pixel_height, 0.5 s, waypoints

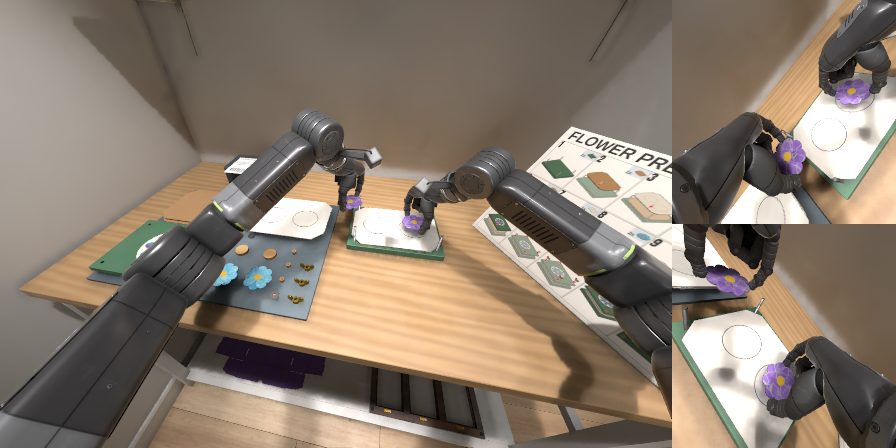R 205 378 452, -4 100 2, -27 -3 96, 38, tips 15 10 125, 15 81 125, 6 45 65, -10 42 58, -22 41 52. L 37 331 480, 0 100 1, -54 1 -84, 37, tips 15 -11 125, 15 -81 125, 6 -45 65, -10 -42 58, -21 -41 52. Base. Head 0 30. Camera 432, 0 65 76, 100 0 0

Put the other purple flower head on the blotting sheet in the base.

R412223042500501500502t500498500i500502500m500500500r500499500l501499501 L350199101500500500485t500492500i501507500m500500500r500500500l501501501 B500500500
